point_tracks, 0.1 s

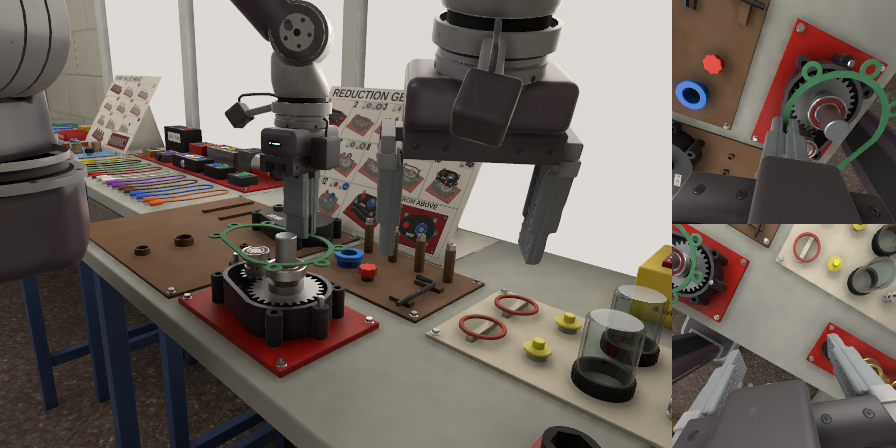R 91 9 350, 1 82 57, 99 6 -9, 94. L -44 3 592, -3 95 30, -55 23 -80, 5. Base. Camera 1168, 3 -95 -30
0: (486.5, 73.2, 0.282)
1: (380.6, 230.8, 0.355)
2: (537.0, 239.9, 0.345)
10: (300.8, 128.0, 0.556)
11: (293.9, 227.4, 0.582)
12: (306.0, 222.7, 0.602)
base: (0.000, 0.000, 0.000)

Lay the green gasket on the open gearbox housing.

0: (486.4, 73.5, 0.282)
1: (380.7, 231.0, 0.355)
2: (537.1, 240.0, 0.345)
10: (300.8, 148.3, 0.564)
11: (295.6, 245.0, 0.592)
12: (305.2, 240.8, 0.608)
